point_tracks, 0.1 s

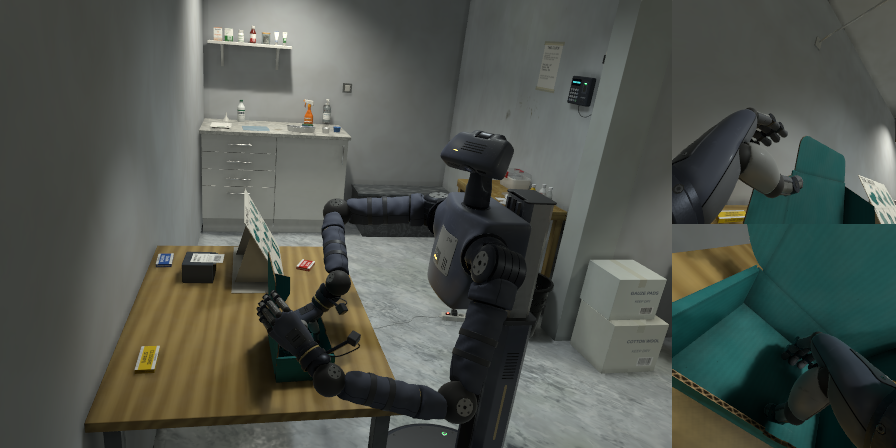R -105 360 1482, -9 94 34, -95 2 -31, 68, tips 14 5 124, 21 88 125, 4 87 125, -12 88 121, -27 88 109. L -133 199 1247, -38 -34 86, 53 68 50, 61, tips 15 -9 125, 21 -84 126, 3 -85 126, -13 -85 122, -28 -86 109. Base. Camera 861, 8 -94 -34
0: (301.5, 310.4, 1.442)
1: (313.3, 345.3, 1.496)
2: (284.1, 348.2, 1.469)
3: (0.014, 0.005, 0.124)
4: (0.021, 0.088, 0.125)
5: (0.004, 0.087, 0.125)
6: (-0.012, 0.088, 0.121)
7: (-0.027, 0.088, 0.109)
10: (295.9, 329.8, 1.143)
11: (290.0, 314.1, 1.267)
12: (270.7, 294.3, 1.227)
13: (0.015, -0.009, 0.125)
14: (0.021, -0.084, 0.126)
15: (0.003, -0.085, 0.126)
16: (-0.013, -0.085, 0.122)
17: (-0.028, -0.086, 0.109)
base: (0.000, 0.000, 0.000)

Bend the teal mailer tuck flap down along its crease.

0: (301.3, 314.8, 1.448)
1: (312.8, 349.2, 1.501)
2: (285.1, 352.4, 1.476)
3: (0.017, 0.010, 0.125)
4: (0.021, 0.087, 0.125)
5: (0.005, 0.090, 0.126)
7: (-0.027, 0.090, 0.109)
10: (294.2, 330.4, 1.143)
11: (288.6, 314.6, 1.267)
12: (269.1, 294.9, 1.226)
16: (-0.013, -0.085, 0.121)
17: (-0.028, -0.086, 0.110)
base: (0.000, 0.000, 0.001)
